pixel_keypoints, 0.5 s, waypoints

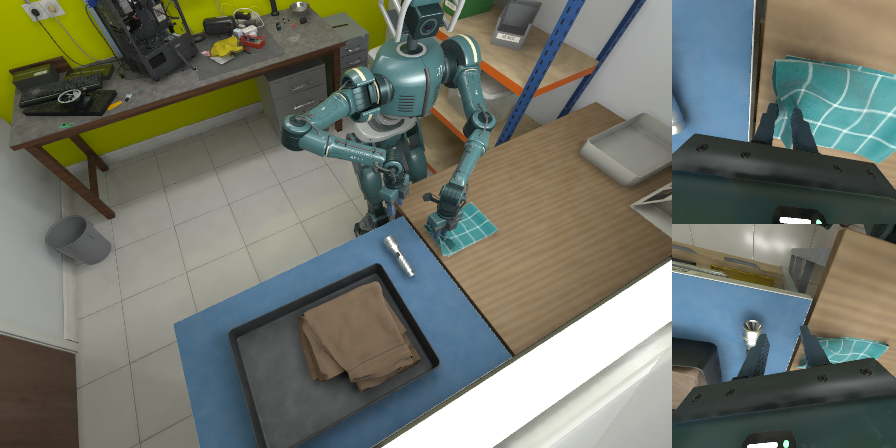R 208 -59 1098, 18 61 77, 61 -68 39, 44. L 375 38 1131, 8 62 78, 90 -38 22, 22. Base. Camera 1021, -4 -54 -84

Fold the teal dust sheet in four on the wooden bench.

R557437500 L611476484609507486596515482
